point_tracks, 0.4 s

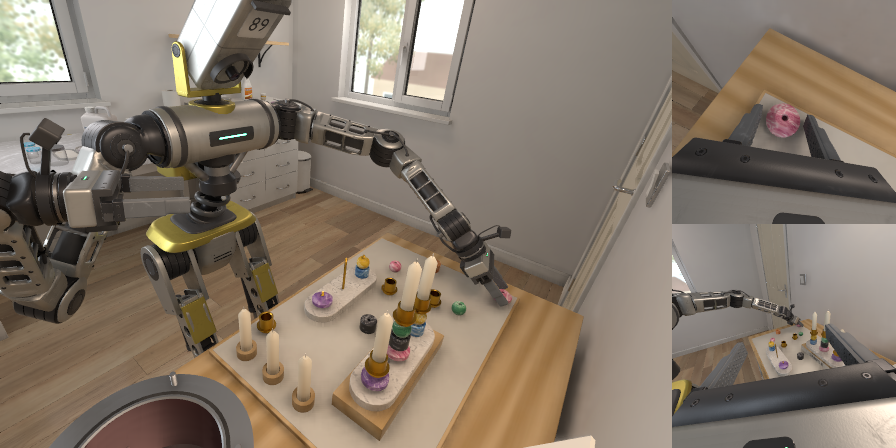R -229 -44 495, 90 -8 44, 44 33 -83, 110. L 410 169 846, 60 79 10, -40 40 -82, 59. Base. Camera 1372, 7 -88 -47
0: (74.5, 196.1, 0.442)
1: (174.4, 181.8, 0.549)
2: (179.2, 205.5, 0.440)
10: (473.5, 253.4, 0.835)
11: (500.7, 300.9, 0.814)
12: (500.8, 282.8, 0.879)
base: (0.000, 0.000, 0.000)

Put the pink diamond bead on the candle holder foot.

0: (74.4, 196.1, 0.442)
1: (174.4, 181.8, 0.549)
2: (179.2, 205.4, 0.440)
10: (473.3, 254.8, 0.837)
11: (500.5, 302.2, 0.816)
12: (500.6, 284.0, 0.881)
